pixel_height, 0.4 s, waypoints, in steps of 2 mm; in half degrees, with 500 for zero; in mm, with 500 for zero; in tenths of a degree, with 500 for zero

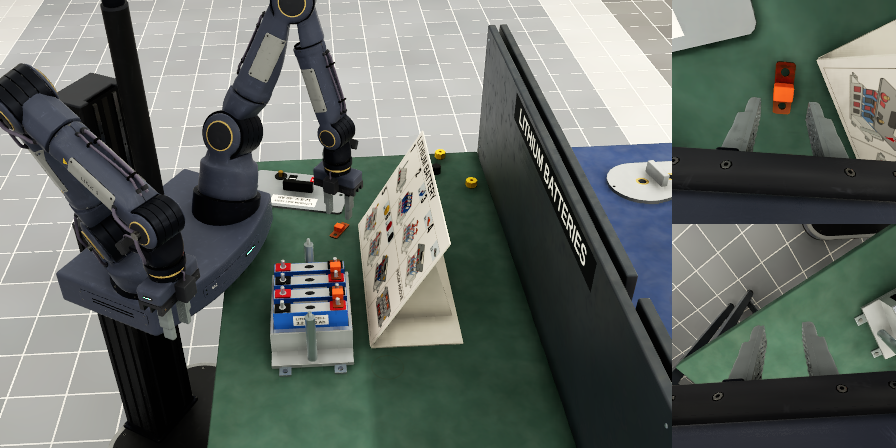R -307 976 1028, 0 100 0, 44 0 90, 33. L -28 1159 1609, 0 100 0, 87 0 -50, 43. Base. Camera 2071, -2 60 80, 100 3 0

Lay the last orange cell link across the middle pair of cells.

R176323548 L338225433500500500500 B500500500
